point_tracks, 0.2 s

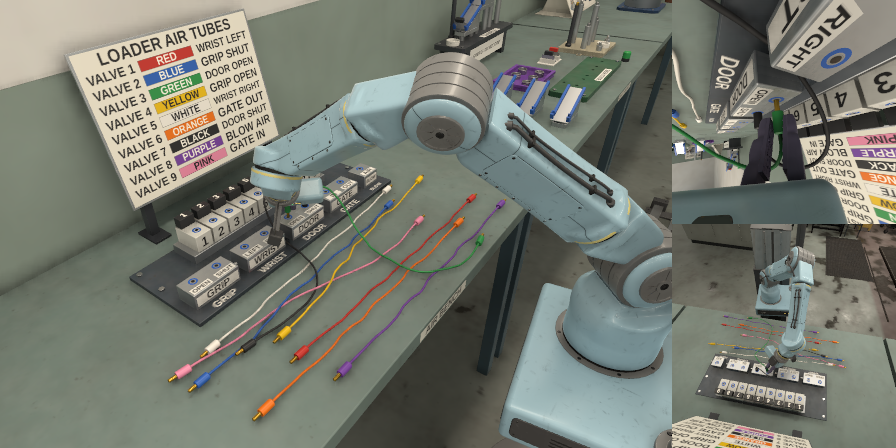R -106 -38 1018, -4 29 96, -99 10 -8, 12. Base. Camera 1472, -3 -82 -57
0: (279.6, 183.3, 0.904)
1: (290.9, 203.9, 1.020)
2: (275.5, 205.4, 1.017)
base: (0.000, 0.000, 0.000)

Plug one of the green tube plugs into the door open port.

0: (280.3, 190.4, 0.912)
1: (288.7, 210.4, 1.028)
2: (279.0, 211.4, 1.026)
